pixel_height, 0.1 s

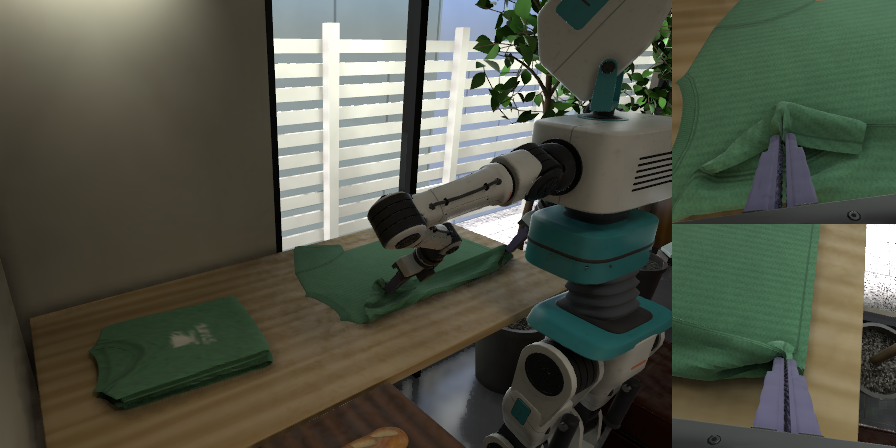R 570 609 1376, -32 86 40, 78 0 62, 2. L 154 619 1128, -39 77 50, 78 0 62, 5. Base. Camera 658, 0 36 93, 100 0 0

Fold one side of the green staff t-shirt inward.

R514245057496500496502 L390283047494500496497 B500500500
